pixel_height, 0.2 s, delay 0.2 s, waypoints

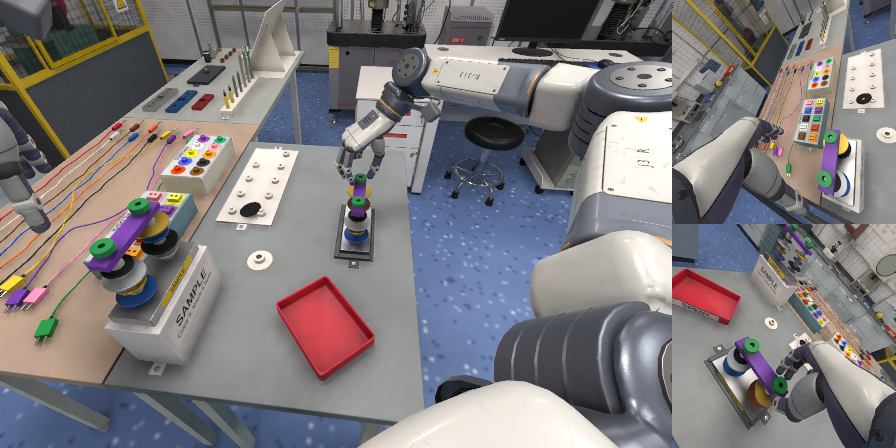R 55 401 559, 0 100 0, -96 0 -29, 29, tips 15 25 124, 24 69 126, 6 69 125, -10 40 65, -22 39 59. L -327 211 267, 0 100 0, 58 0 -81, 96, tips 15 12 123, 21 -106 124, 4 -106 125, -13 -107 122, -28 -104 102. Base. Head -36 45. Camera 539, 0 70 71, 100 0 0

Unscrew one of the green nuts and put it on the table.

R360175137500500500493t500503501i500494500m500496501r500500500l500500500 L035189328500500500500 B500500500 E502500
